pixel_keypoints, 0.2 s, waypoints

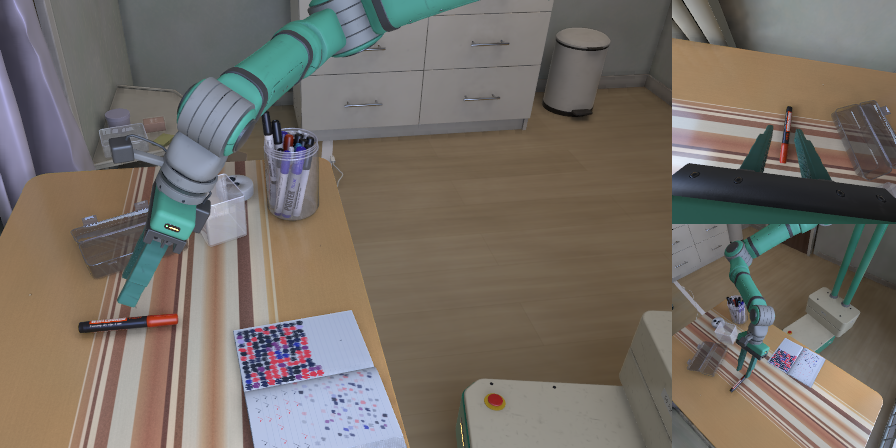R -276 81 855, -50 75 43, -15 -57 81, 40. Camera 648, 1 -82 -58

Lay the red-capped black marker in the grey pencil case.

R326510521291629520296586519
